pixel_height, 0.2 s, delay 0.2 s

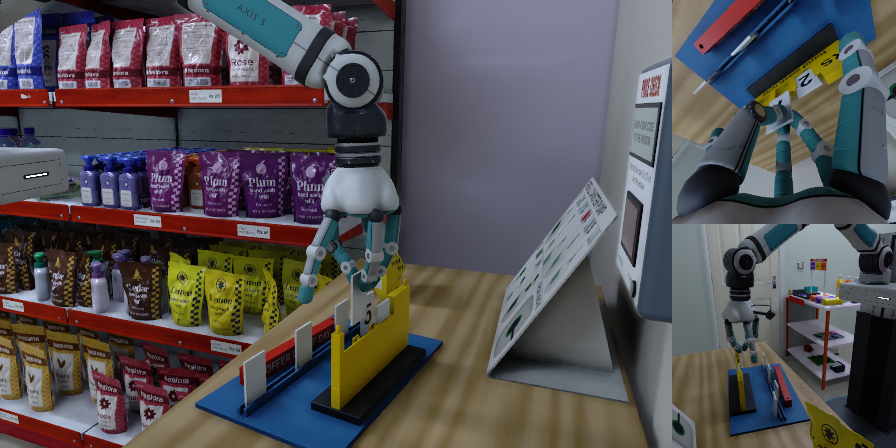R 35 219 656, 4 100 -4, 86 -5 -52, 2, tips 0 -8 146, 90 -29 145, 6 7 148, -6 7 148, -90 -29 145. Base. Camera 380, 0 22 98, 100 0 0

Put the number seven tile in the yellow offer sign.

R365278160501501499498t500507496i501500499m492493493r508493493l501500500
